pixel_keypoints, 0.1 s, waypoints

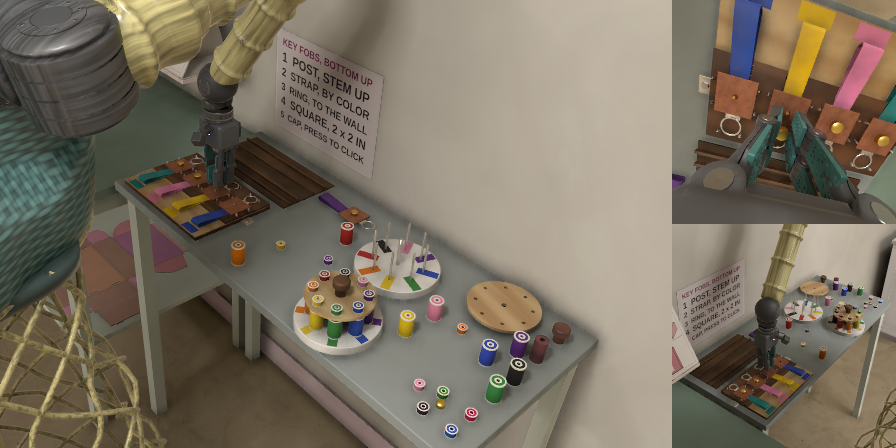R -266 -110 1611, -7 82 56, -68 -45 58, 15. Base. Camera 905, 7 -82 -57

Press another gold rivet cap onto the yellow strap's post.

R381360498386433500379426497 B500500500
